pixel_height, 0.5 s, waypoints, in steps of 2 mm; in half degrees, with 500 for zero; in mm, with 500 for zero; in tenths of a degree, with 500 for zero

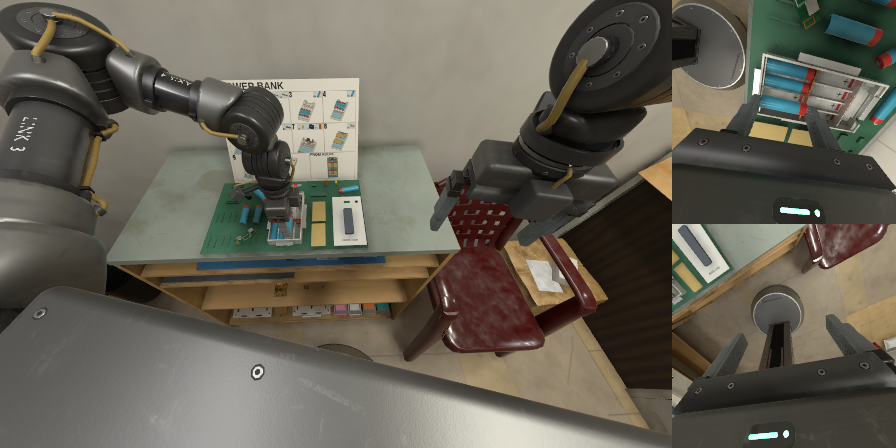R 203 260 177, 0 100 0, 98 0 -21, 110. L -131 488 355, 0 100 0, -4 0 100, 64. Base. Camera 1431, 0 81 58, 100 0 0

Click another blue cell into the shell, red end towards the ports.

L286223467500500500491 B500500500
